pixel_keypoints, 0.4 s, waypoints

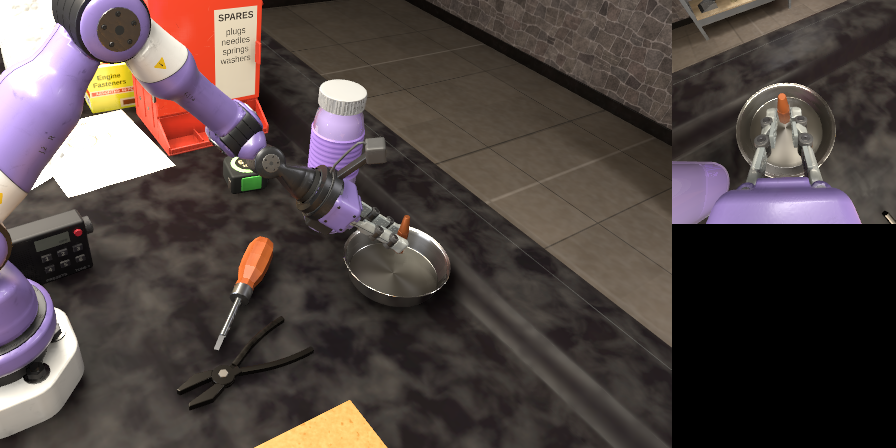R 79 16 774, 78 44 45, 8 64 -76, 14. Camera 575, 11 -77 -63

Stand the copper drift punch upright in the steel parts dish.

R484481526551533517554547531
